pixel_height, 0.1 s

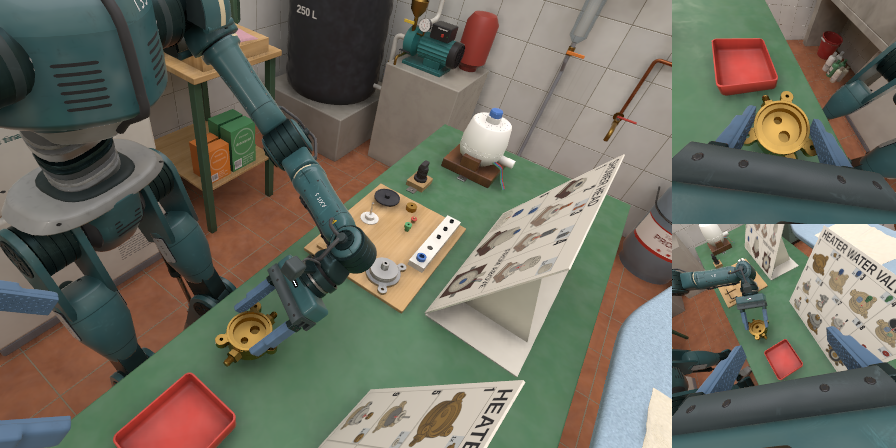R -190 313 155, 68 65 35, 50 -4 -87, 110. L -69 585 365, -73 59 -35, -44 0 90, 74. Base. Camera 652, 8 68 73, 99 -12 0

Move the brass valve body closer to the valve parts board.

R040358339 L268306096500493501486 B500500500
